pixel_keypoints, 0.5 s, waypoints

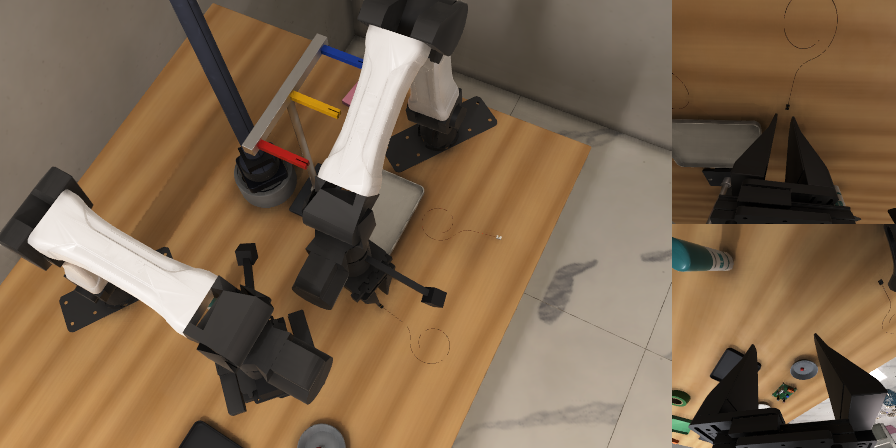R -95 163 906, 10 40 91, 95 -32 4, 75. L 66 107 983, 12 39 91, -63 74 -23, 18. Camera 1785, -12 -40 -91

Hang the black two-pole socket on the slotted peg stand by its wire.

R413638500399690500464657500 L535578529534629526548600526
